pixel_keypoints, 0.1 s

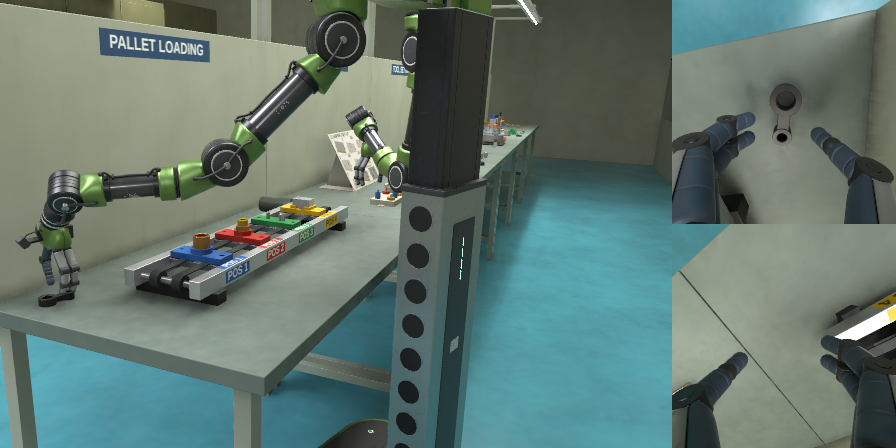R 127 -162 2130, -3 97 25, -76 14 -64, 80, tips 0 -49 145, 12 48 147, -12 48 147. L -644 137 1340, -3 97 24, -79 -17 59, 61, tips 0 39 146, 12 -39 147, -12 -39 147. Base. Camera 525, 3 -97 -24

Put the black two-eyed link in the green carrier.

R535385500544431502522435498t500499500i500500500m500500500 L219517501216585499232596503t500495500i500505500m500505500 B500500500
